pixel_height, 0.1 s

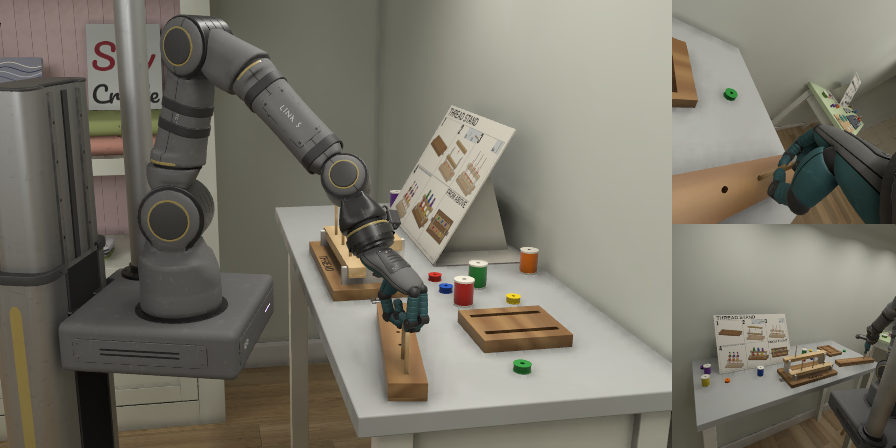R 90 400 943, 0 100 0, 61 0 -79, 0, tips 15 30 90, 16 44 92, 6 36 59. Base. Camera 465, 0 26 97, 100 0 0

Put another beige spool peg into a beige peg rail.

R403328069t500502499i501498499m500500501 B500500500
